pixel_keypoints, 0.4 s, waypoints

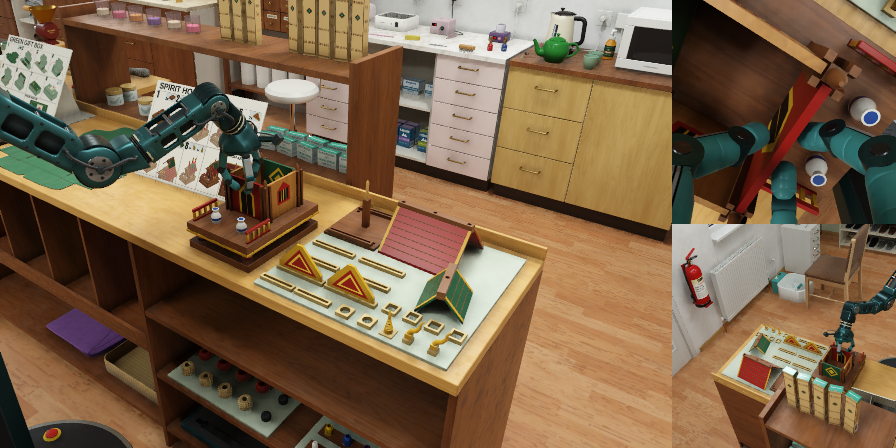R -221 -96 1396, 2 85 53, -57 44 -69, 24, tips 0 -21 153, 17 10 152, -18 10 152. Base. Camera 1627, 2 -87 -50

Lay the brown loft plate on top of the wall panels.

R409274507420343506405352502t500500500i501500500m501500500 B500500500
